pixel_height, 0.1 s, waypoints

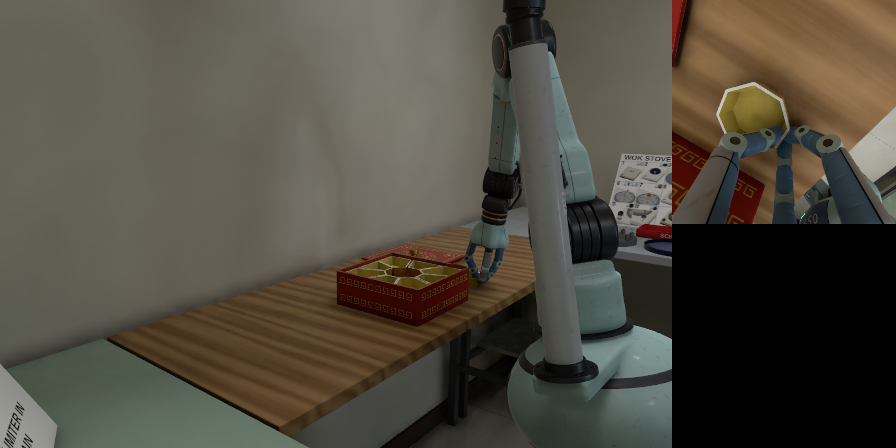R 364 422 1382, -12 99 11, 75 17 -64, 0, tips 0 -10 146, 6 4 146, -5 4 146. Base. Camera 447, 0 20 98, 100 0 0

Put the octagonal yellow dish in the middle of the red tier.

R480276026500502500518t500521487i476486480m522485481 B500500500
